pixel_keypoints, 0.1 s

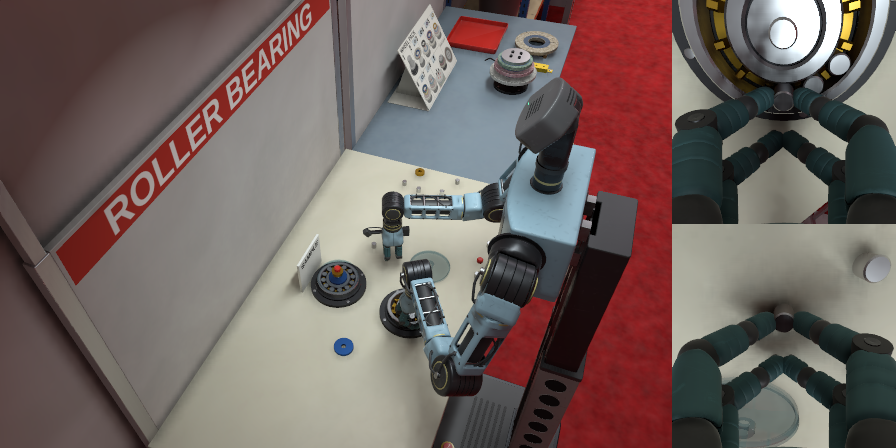R 181 99 1934, 6 69 73, -4 -72 69, 9, tips 18 -12 130, 19 13 130, -19 4 127, -19 -6 127. L 223 279 1718, 5 69 73, 99 -11 3, 11, tips 18 13 131, 19 -14 131, -19 -7 128, -19 5 128. Base. Camera 1499, -5 -69 -72

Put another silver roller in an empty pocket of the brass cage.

R555504497555545499554538495t500519491i500471483m500479486r500521487 L578605499582641499570643499t500504500i500496500m500496500r500504500 B500500500
